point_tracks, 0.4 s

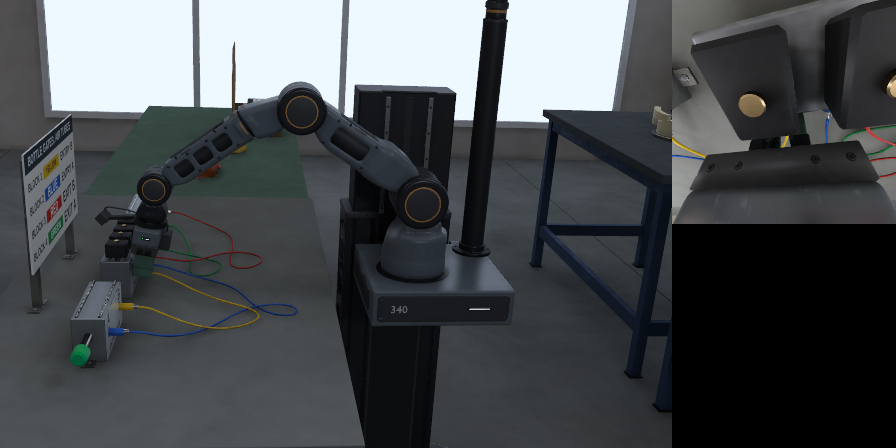R -411 96 1693, -21 93 29, -9 -32 94, 13. Base. Camera 699, 4 -95 -32
0: (150.2, 215.4, 1.658)
1: (141.0, 271.0, 1.678)
2: (143.2, 265.2, 1.709)
base: (0.000, 0.000, 0.000)

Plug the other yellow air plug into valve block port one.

0: (149.0, 215.8, 1.657)
1: (138.6, 270.0, 1.683)
2: (139.9, 266.5, 1.702)
